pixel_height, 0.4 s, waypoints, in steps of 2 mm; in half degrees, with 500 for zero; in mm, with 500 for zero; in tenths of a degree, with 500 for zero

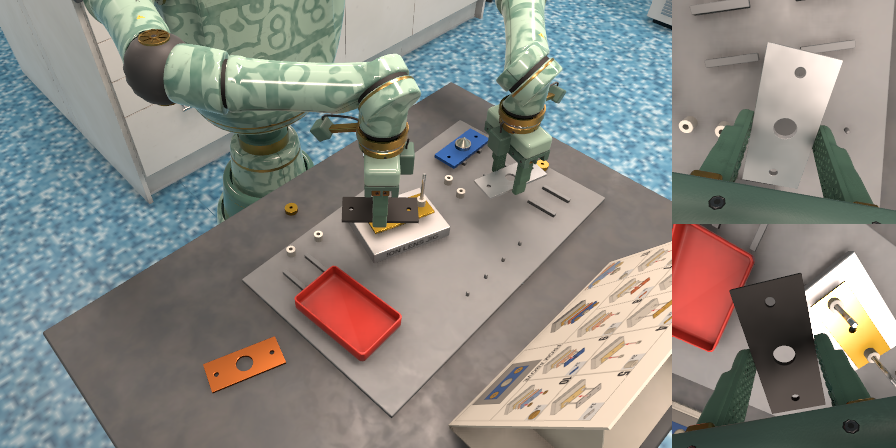R 51 632 605, 1 100 0, 4 -1 100, 50. L 284 696 731, 6 100 2, 41 -1 -91, 50. Base. Camera 1668, -2 74 67, 100 2 0

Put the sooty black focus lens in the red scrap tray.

R355259497500550500493 L450151527499500504493 B500500500
